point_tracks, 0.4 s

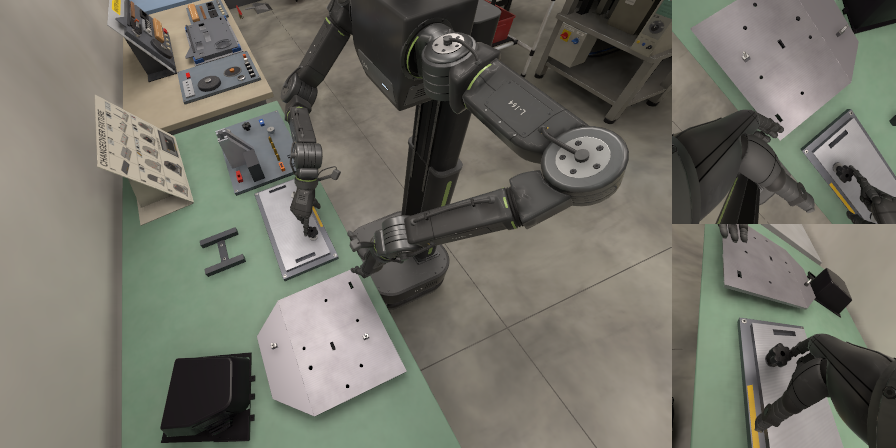R -71 -14 942, 15 46 88, -36 85 -38, 58, tips 13 -7 104, 13 90 103, 5 36 62, -8 34 55, -18 33 50. L 42 71 777, -48 -27 84, -13 -92 -37, 81, tips 13 11 103, 17 -89 104, 3 -90 105, -11 -90 102, -24 -88 86. Base. Camera 1701, -11 -57 -82
0: (301.5, 197.2, 0.837)
1: (316.4, 207.4, 0.957)
2: (306.3, 229.3, 0.927)
3: (0.013, -0.007, 0.104)
4: (0.013, 0.090, 0.103)
5: (0.005, 0.036, 0.062)
6: (-0.008, 0.034, 0.055)
7: (-0.018, 0.033, 0.050)
10: (381.1, 270.6, 0.677)
11: (349.7, 233.3, 0.759)
12: (354.2, 269.2, 0.796)
13: (0.013, 0.011, 0.103)
14: (0.017, -0.089, 0.104)
15: (0.003, -0.090, 0.105)
16: (-0.011, -0.090, 0.102)
17: (-0.024, -0.088, 0.086)
base: (0.000, 0.000, 0.000)

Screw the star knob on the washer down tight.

0: (308.4, 190.9, 0.847)
1: (322.1, 202.4, 0.966)
2: (312.8, 222.7, 0.938)
4: (0.012, 0.080, 0.106)
10: (381.1, 269.9, 0.677)
11: (349.6, 232.7, 0.759)
12: (354.2, 268.7, 0.796)
13: (0.013, 0.010, 0.103)
15: (0.004, -0.089, 0.105)
16: (-0.010, -0.089, 0.103)
